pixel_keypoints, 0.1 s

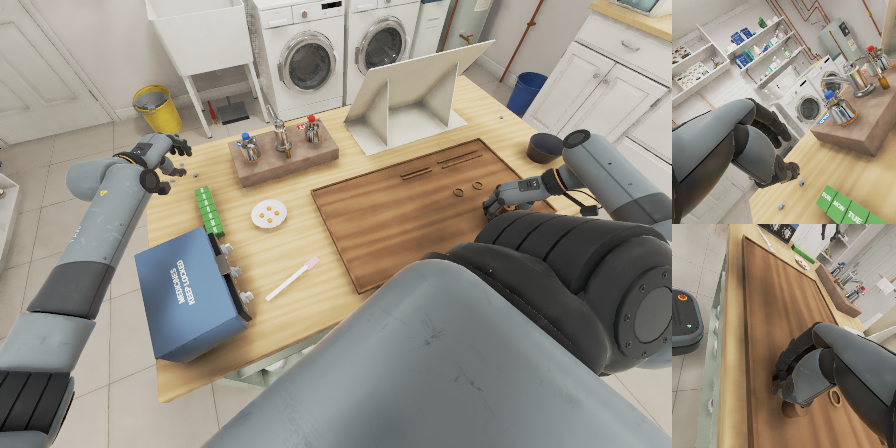R 439 -18 735, -1 55 84, -98 -17 10, 12, tips 17 32 123, 25 61 124, 6 60 125, -13 40 67. L -389 -158 687, 4 10 99, -8 99 -10, 32, tips 17 -23 124, 26 -71 125, 6 -71 124, -15 -71 121. Base. Head -40 57. Camera 634, 0 -55 -83

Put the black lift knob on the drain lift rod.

R685445500664490501655487500t500500500i500498500m500500500r500500500 L313377500346422500348389501t500500500i500500500m500501500r500500500 B500500500
